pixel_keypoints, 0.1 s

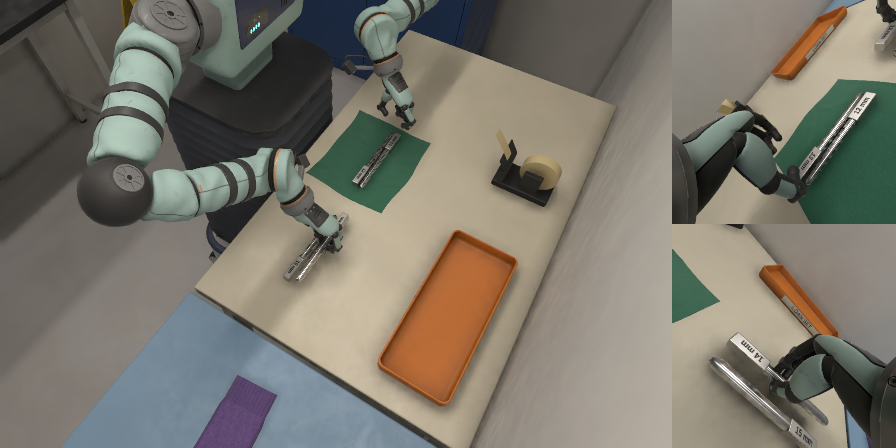R -20 34 977, 0 52 86, 83 48 -29, 9, tips 12 29 104, 18 50 105, 3 51 105. L 131 -230 1090, -6 57 82, -71 -60 37, 26, tips 13 -13 91, 13 -66 91, 5 -37 62. Base. Camera 883, -1 -52 -85

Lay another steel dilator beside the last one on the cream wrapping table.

R489484514486526511494534514t502516495i499491497m500494498 L566282500t500501500i500499501m500500500 B500500500
